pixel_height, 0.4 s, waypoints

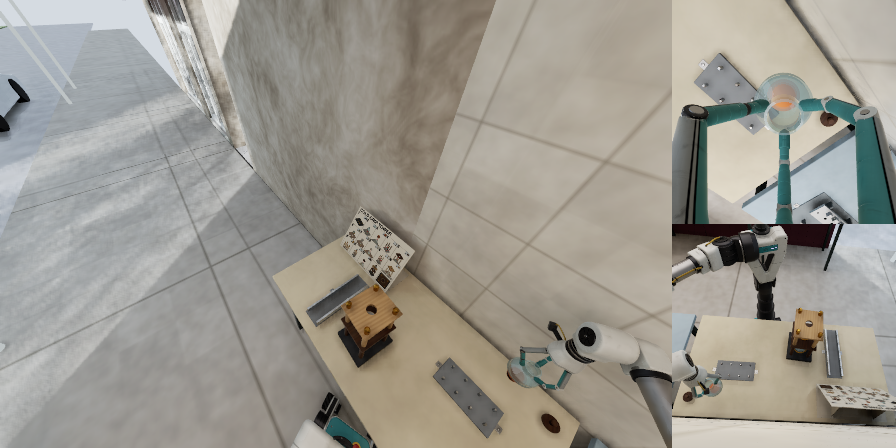R 667 901 185, 0 100 0, 82 0 -58, 42, tips 0 -28 198, 24 14 199, -23 14 199. Base. Camera 1149, -1 71 70, 100 1 0

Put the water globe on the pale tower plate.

R504346344500500500486t500519495i474484491m525485491 B500500500
